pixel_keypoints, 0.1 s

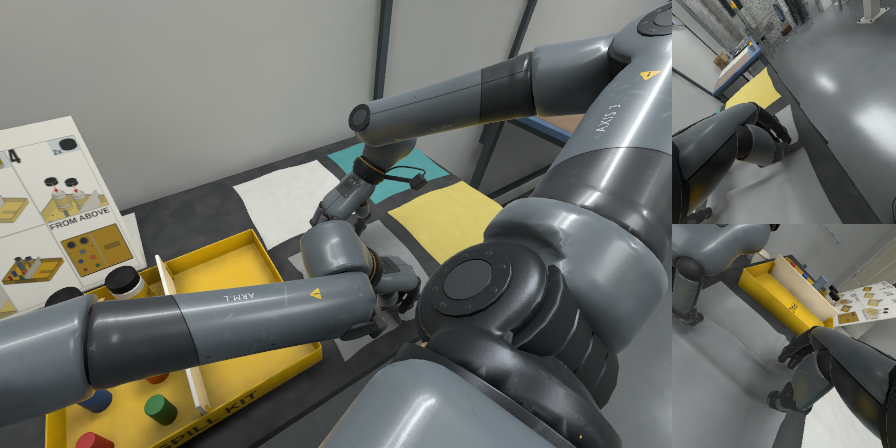R 16 27 662, -1 70 72, -85 37 -37, 47, tips 17 15 123, 26 78 125, 6 79 125, -15 79 121. L 95 148 557, 0 71 70, -85 37 -37, 0, tips 18 -54 120, 25 -67 124, 6 -54 124, -14 -58 121. Base. Head -49 45. Camera 524, 0 -71 -70

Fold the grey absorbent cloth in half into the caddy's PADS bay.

R510450501520508499495526503t500500500i500501500m500500500r500500500 L563564505548631502559621506t502485492i499511497m500505498r500500500 E500500
